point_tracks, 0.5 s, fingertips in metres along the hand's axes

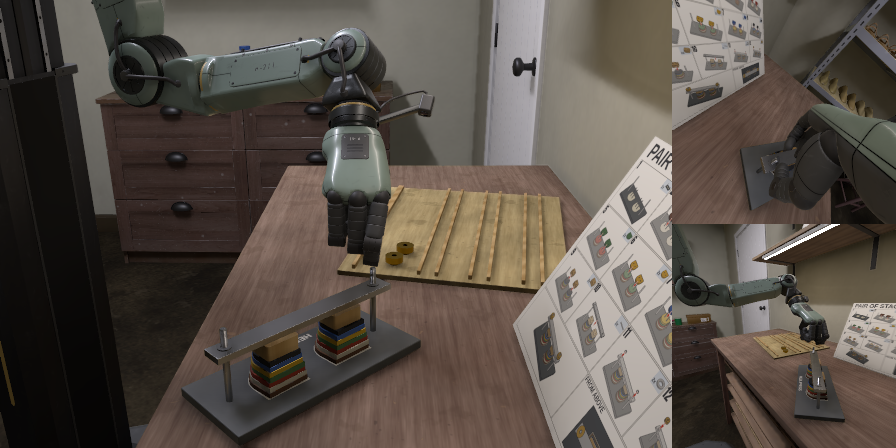R 43 43 836, 2 94 35, -5 35 -93, 13, tips 22 34 129, 23 79 131, 8 52 89, -13 48 80. Base. Camera 452, -2 -94 -35
0: (367.8, 165.6, 0.794)
1: (368.5, 251.5, 0.852)
2: (368.4, 261.8, 0.821)
3 thumb: (0.022, 0.034, 0.129)
4 index: (0.023, 0.079, 0.131)
5 middle: (0.008, 0.052, 0.089)
6 ring: (-0.013, 0.048, 0.080)
base: (0.000, 0.000, 0.000)

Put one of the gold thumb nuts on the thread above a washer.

0: (372.8, 138.2, 0.815)
1: (369.5, 224.2, 0.872)
2: (376.7, 232.9, 0.841)
3 thumb: (0.022, 0.033, 0.129)
4 index: (0.023, 0.078, 0.131)
6 ring: (-0.013, 0.048, 0.079)
